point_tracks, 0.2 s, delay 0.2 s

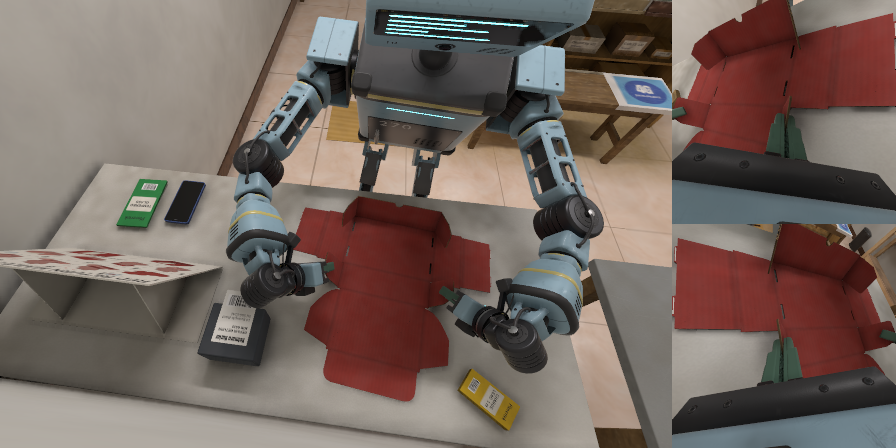R -20 107 782, 58 -6 82, 81 -13 -58, 2. L 266 165 751, -31 -25 92, 80 46 39, 2. Base. Camera 770, 1 -53 -85
0: (294.1, 275.6, 0.684)
1: (323.3, 266.1, 0.788)
2: (330.4, 265.7, 0.775)
10: (483.2, 318.5, 0.641)
11: (449.0, 293.7, 0.755)
12: (442.9, 290.2, 0.746)
base: (0.000, 0.000, 0.000)

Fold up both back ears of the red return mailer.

0: (290.5, 251.9, 0.697)
1: (322.0, 260.0, 0.793)
2: (327.9, 256.9, 0.783)
10: (497.4, 295.8, 0.650)
11: (453.3, 287.5, 0.760)
12: (449.3, 282.1, 0.753)
